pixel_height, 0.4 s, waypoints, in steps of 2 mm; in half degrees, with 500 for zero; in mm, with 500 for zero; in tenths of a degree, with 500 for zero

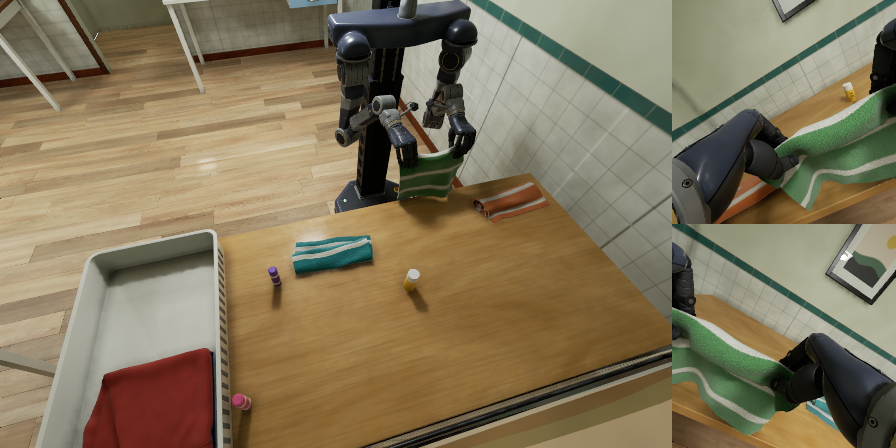R 269 744 826, 29 86 -42, 22 -49 -85, 6, tips 20 33 125, 23 56 127, 2 52 128, -13 48 122, -28 49 109. L 435 744 870, -5 86 -51, -22 49 84, 6, tips 21 -32 125, 21 -55 127, 2 -51 127, -12 -47 121, -28 -49 109. Base. Camera 1733, -1 80 59, 100 1 0

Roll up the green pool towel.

R406159487499500500494t500533485i497476490m503487492r500499499l500500500 L448151487499500500494t499465485i498524490m503512493r501502499l500500500 B500500500
